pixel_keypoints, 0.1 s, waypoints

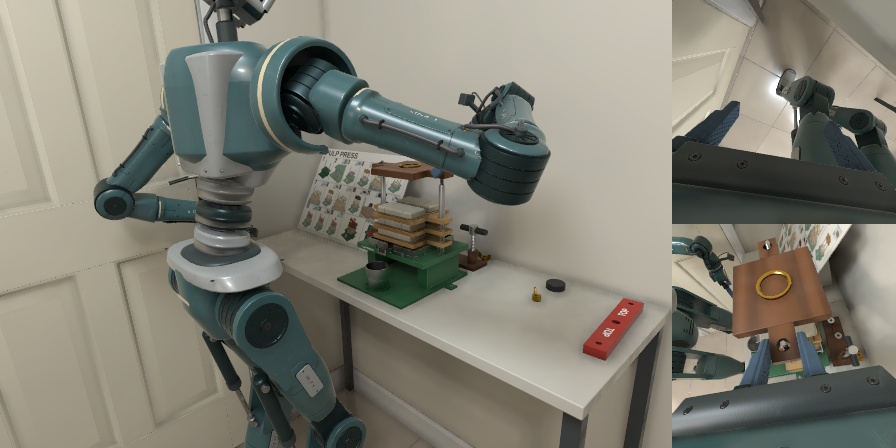R 237 -119 960, -43 50 75, 77 -23 59, 34. L -264 172 1254, 11 97 20, 82 3 -57, 110. Base. Camera 1239, -7 -95 -30

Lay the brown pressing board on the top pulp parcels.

R642385508603435519608434498 L402528500425591500393584500 B500501500
